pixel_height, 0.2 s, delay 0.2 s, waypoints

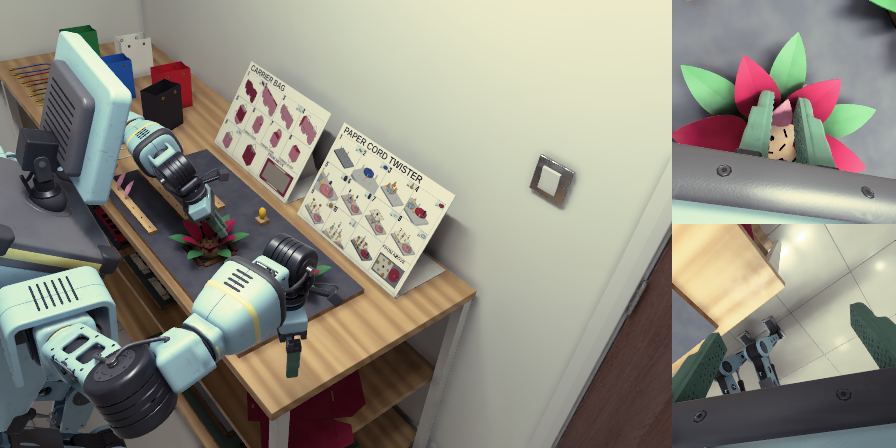R -19 854 739, 0 100 0, 25 0 -97, 110. L -212 982 1225, 48 87 6, 17 -2 -99, 19. Base. Camera 1062, 5 61 79, 100 -9 0

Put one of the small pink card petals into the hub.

R284344207500499500500 L221229078500500500507 B500500500
